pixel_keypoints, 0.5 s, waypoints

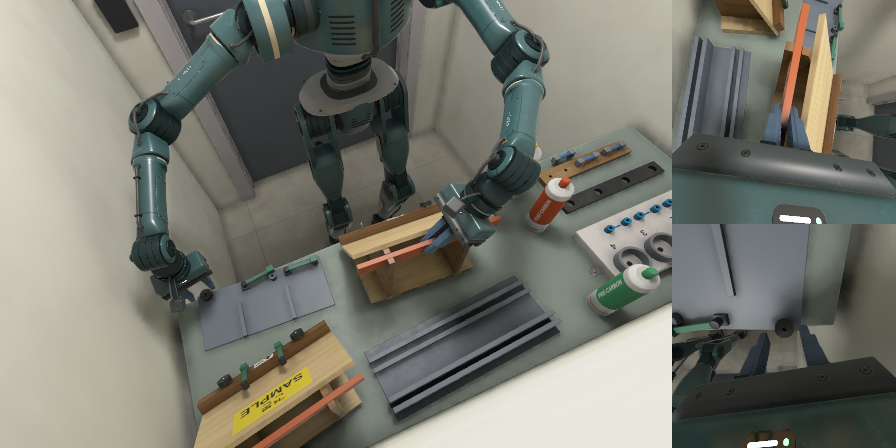R -323 159 868, 10 50 86, -84 51 -20, 42. L 183 40 714, -47 60 65, -32 -80 51, 9. Base. Camera 842, -10 -51 -86

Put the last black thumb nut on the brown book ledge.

R348576533381594529358615529 L635472501589523498594536504 B500500500
